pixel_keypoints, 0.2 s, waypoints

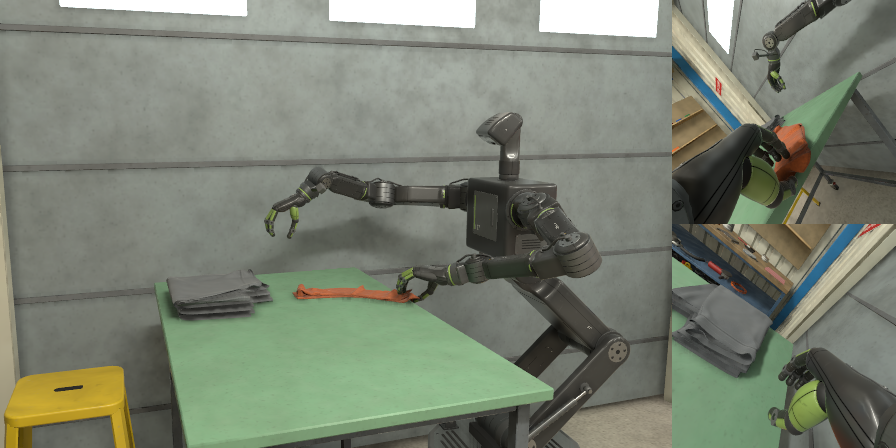R -179 31 2057, -16 98 10, -95 -13 -29, 40, tips 15 19 125, 21 74 126, 4 74 125, -13 75 122, -28 76 109. L 217 207 1842, -52 77 37, 73 63 -27, 29, tips 16 -29 123, 21 -70 125, 4 -75 125, -13 -72 122, -28 -73 109. Base. Camera 1329, 0 -99 -16

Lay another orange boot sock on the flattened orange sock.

R450458500451514499437511501t500500500i500500500m500500500r500500500l500499500 L593551501578606499567594499t499498500i500502500m500504501r500504500l500505500 B500500500
